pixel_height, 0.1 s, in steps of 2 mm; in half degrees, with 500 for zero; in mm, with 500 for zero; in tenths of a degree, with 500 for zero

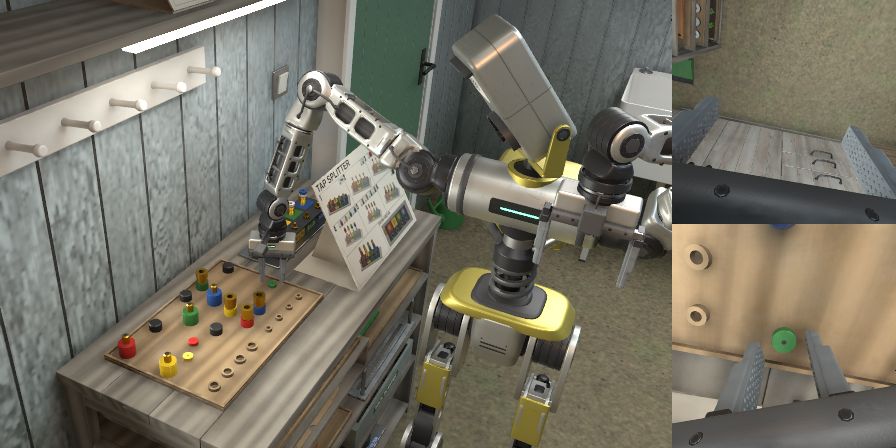R -103 996 1408, 0 100 0, -100 0 1, 38. L 392 546 836, 0 100 0, 90 0 -44, 110. Base. Camera 1857, 3 51 86, 100 -6 0

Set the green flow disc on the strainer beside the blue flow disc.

R271280425500500500500 L579265656 B500500500
